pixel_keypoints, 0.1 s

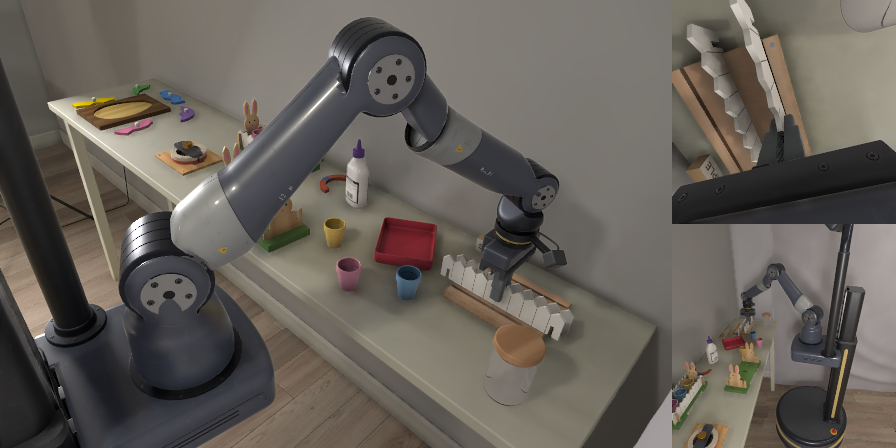R 296 124 891, -2 82 57, -71 39 -59, 4. Base. Camera 1501, 2 -83 -56

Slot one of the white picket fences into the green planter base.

R673492482662572482656578485 B500500500
